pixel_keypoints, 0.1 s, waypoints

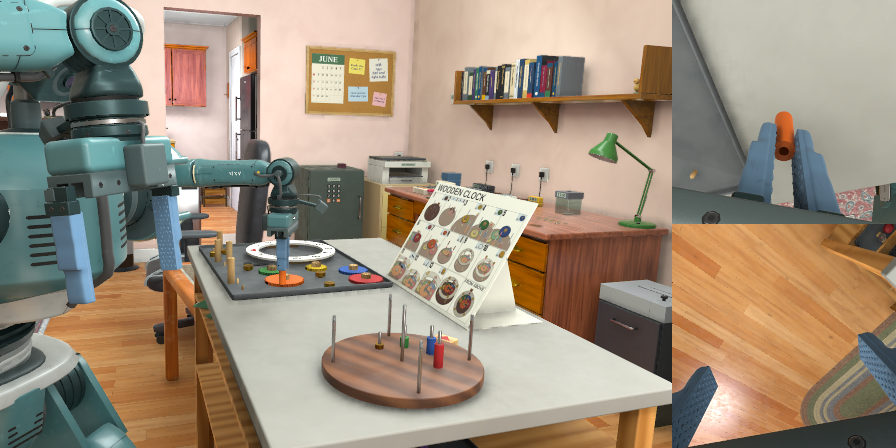R -188 44 535, 9 99 13, 35 -16 92, 110. L -120 90 1325, -3 98 18, -14 18 -97, 14. Base. Camera 424, 3 -98 -17

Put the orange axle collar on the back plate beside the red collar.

R276373500 L468476435466561441467557431 B500500500
